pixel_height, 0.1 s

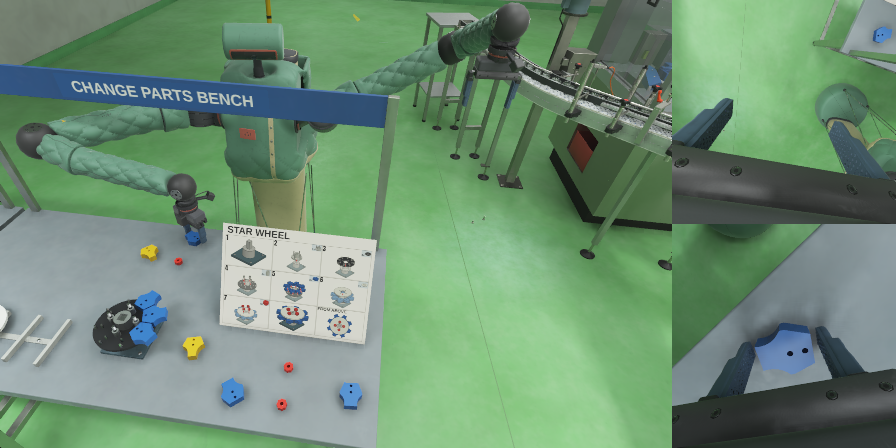R -471 950 1012, 0 100 0, 82 0 -57, 70. L 442 456 1063, 0 100 0, -100 0 5, 110. Base. Camera 970, 2 66 75, 100 -3 0

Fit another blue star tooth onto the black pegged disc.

R195234020500499500460 L485101514 B500500500
